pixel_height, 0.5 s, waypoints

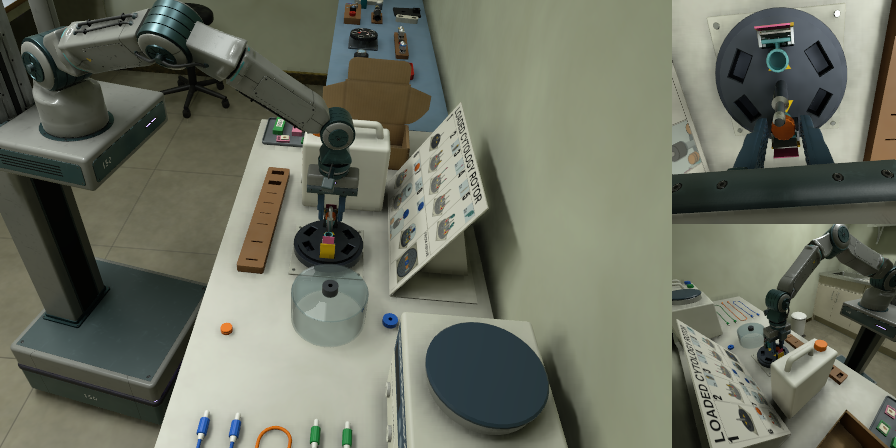R 32 767 935, 0 100 -1, -100 0 5, 33. Base. Camera 857, 4 65 76, 100 -6 0

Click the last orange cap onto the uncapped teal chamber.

R328208105500499500500 B500500500
